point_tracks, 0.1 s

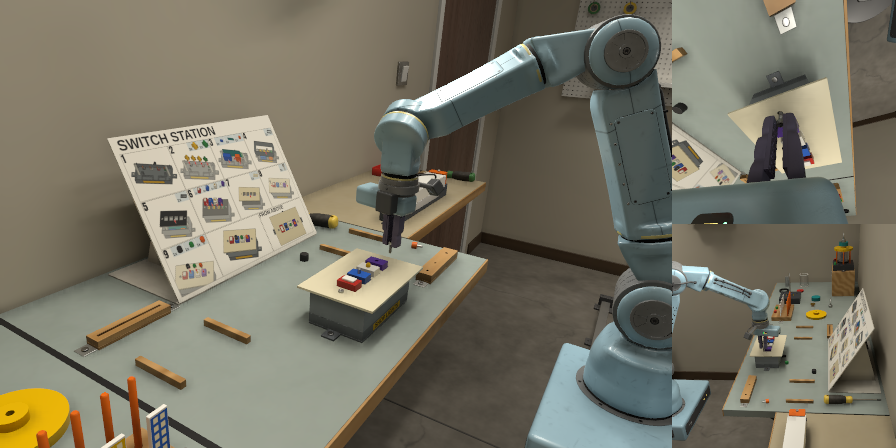R 103 27 890, -5 94 35, 75 26 -61, 8. Camera 437, 5 -94 -34
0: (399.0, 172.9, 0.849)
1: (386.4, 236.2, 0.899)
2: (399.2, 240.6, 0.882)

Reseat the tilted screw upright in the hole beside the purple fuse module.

0: (392.1, 175.8, 0.844)
1: (380.7, 240.1, 0.891)
2: (391.0, 242.9, 0.881)
